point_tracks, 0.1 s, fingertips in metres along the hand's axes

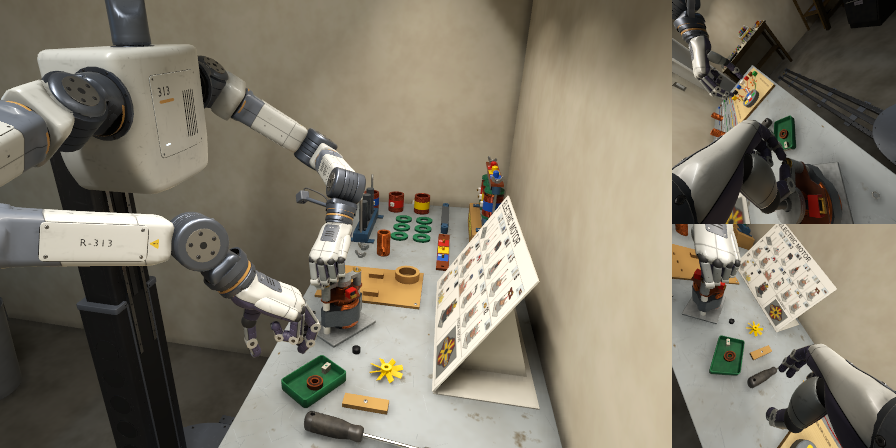R -88 187 710, -2 93 37, 96 -9 26, 54, tips 15 12 124, 24 82 126, 6 81 126, -10 40 66, -21 39 59. L -20 134 991, 8 93 37, 41 -37 84, 0, tips 18 -35 106, 18 -57 108, 6 -44 65, -9 -41 58, -21 -41 53. Base. Camera 644, -1 -92 -39
0: (275.2, 275.3, 0.665)
1: (253.6, 347.9, 0.700)
2: (301.3, 340.2, 0.720)
3 thumb: (0.015, 0.012, 0.124)
4 index: (0.024, 0.082, 0.126)
5 middle: (0.006, 0.081, 0.126)
6 ring: (-0.010, 0.040, 0.066)
7 little: (-0.021, 0.039, 0.059)
10: (320.7, 234.3, 0.946)
11: (327.6, 283.1, 0.999)
12: (323.6, 287.6, 0.982)
13 thumb: (0.018, -0.035, 0.106)
14 index: (0.018, -0.057, 0.108)
15 middle: (0.006, -0.044, 0.065)
16 ring: (-0.009, -0.041, 0.058)
17 little: (-0.021, -0.041, 0.053)
base: (0.000, 0.000, 0.000)

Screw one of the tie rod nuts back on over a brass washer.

0: (275.4, 275.1, 0.665)
1: (253.9, 347.6, 0.700)
2: (301.5, 339.9, 0.720)
3 thumb: (0.015, 0.013, 0.124)
5 middle: (0.006, 0.082, 0.126)
10: (320.9, 233.9, 0.948)
11: (328.0, 282.9, 1.000)
12: (323.1, 287.7, 0.982)
13 thumb: (0.018, -0.033, 0.106)
14 index: (0.018, -0.060, 0.108)
15 middle: (0.006, -0.044, 0.067)
16 ring: (-0.010, -0.040, 0.059)
17 little: (-0.021, -0.040, 0.054)
